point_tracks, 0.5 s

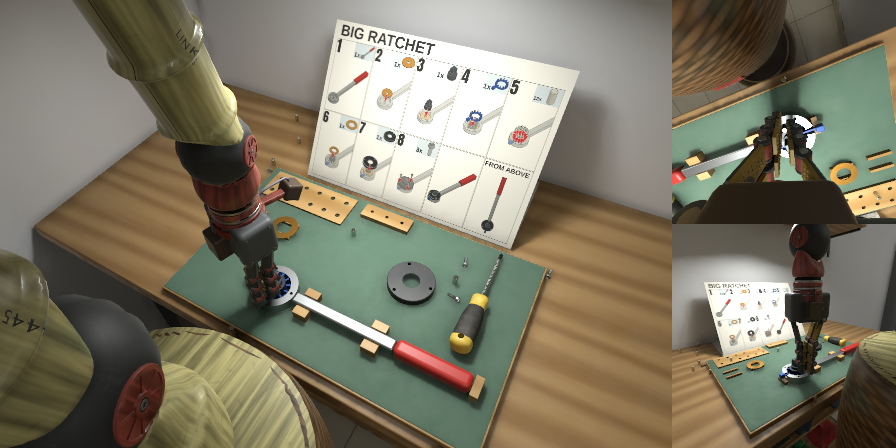R -114 101 712, 6 66 75, -65 -54 53, 6. Camera 654, -6 -66 -75
0: (245.1, 238.8, 0.622)
1: (265.7, 294.0, 0.705)
2: (256.1, 283.4, 0.719)

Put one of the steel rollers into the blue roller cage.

0: (244.4, 239.0, 0.622)
1: (267.3, 296.5, 0.702)
2: (253.6, 281.3, 0.722)
